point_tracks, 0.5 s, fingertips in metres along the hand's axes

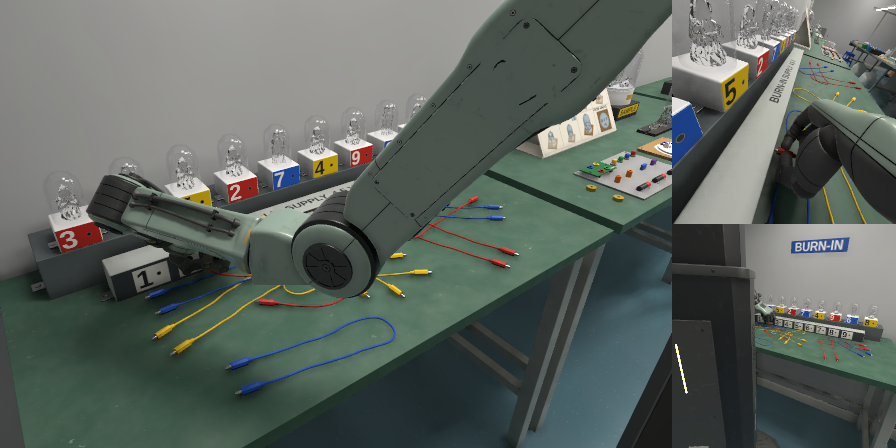R -247 80 904, -17 66 73, 86 -25 44, 0, tips 19 44 128, 25 67 131, 8 54 75, -14 52 67. Base. Camera 554, 0 -86 -51
0: (202.9, 223.2, 0.816)
1: (199.4, 266.7, 0.899)
2: (209.7, 263.7, 0.908)
3 thumb: (0.019, 0.044, 0.128)
4 index: (0.025, 0.067, 0.131)
5 middle: (0.008, 0.054, 0.075)
6 ring: (-0.014, 0.052, 0.067)
base: (0.000, 0.000, 0.000)

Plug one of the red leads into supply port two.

0: (198.7, 219.2, 0.826)
1: (196.3, 262.9, 0.909)
2: (206.7, 260.0, 0.918)
3 thumb: (0.026, 0.066, 0.115)
4 index: (0.029, 0.044, 0.115)
